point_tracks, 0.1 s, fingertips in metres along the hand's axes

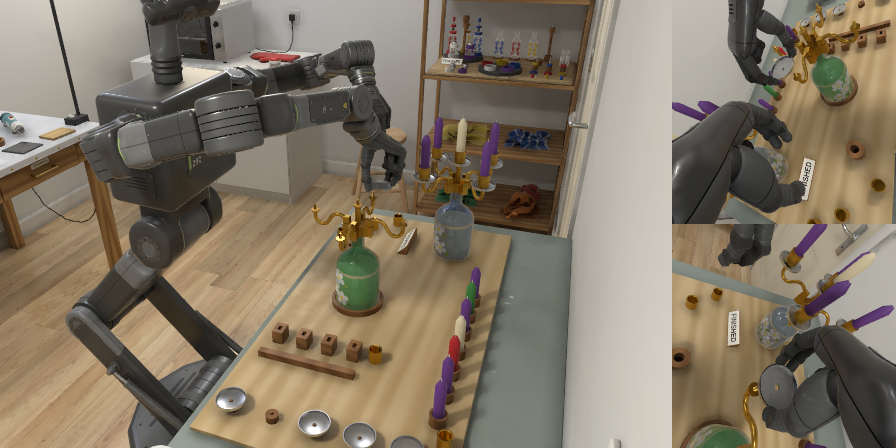R 98 -93 1292, 0 90 43, 78 -27 57, 49, tips 15 14 124, 24 77 125, 6 78 125, -10 43 56, -22 42 51. L 76 -203 1449, 2 88 48, -33 -45 83, 47, tips 14 -16 124, 24 -78 125, 6 -77 125, -10 -40 66, -21 -39 60. Base. Camera 1571, -2 -88 -48
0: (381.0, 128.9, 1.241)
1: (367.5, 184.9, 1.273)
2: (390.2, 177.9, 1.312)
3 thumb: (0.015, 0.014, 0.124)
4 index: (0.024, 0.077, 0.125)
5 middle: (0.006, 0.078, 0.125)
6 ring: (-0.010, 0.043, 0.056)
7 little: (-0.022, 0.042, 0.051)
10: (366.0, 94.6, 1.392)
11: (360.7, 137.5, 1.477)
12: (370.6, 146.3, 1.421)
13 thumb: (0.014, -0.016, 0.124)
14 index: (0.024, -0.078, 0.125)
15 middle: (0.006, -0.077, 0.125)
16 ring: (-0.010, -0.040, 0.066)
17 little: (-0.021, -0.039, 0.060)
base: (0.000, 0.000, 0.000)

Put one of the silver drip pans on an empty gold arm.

0: (380.4, 129.1, 1.240)
1: (369.4, 184.4, 1.276)
2: (387.3, 178.9, 1.307)
3 thumb: (0.016, 0.026, 0.122)
4 index: (0.023, 0.072, 0.125)
5 middle: (0.006, 0.072, 0.124)
6 ring: (-0.010, 0.042, 0.056)
7 little: (-0.021, 0.041, 0.052)
10: (366.0, 94.6, 1.392)
11: (360.7, 137.6, 1.477)
12: (370.6, 146.3, 1.421)
15 middle: (0.006, -0.078, 0.125)
16 ring: (-0.010, -0.041, 0.066)
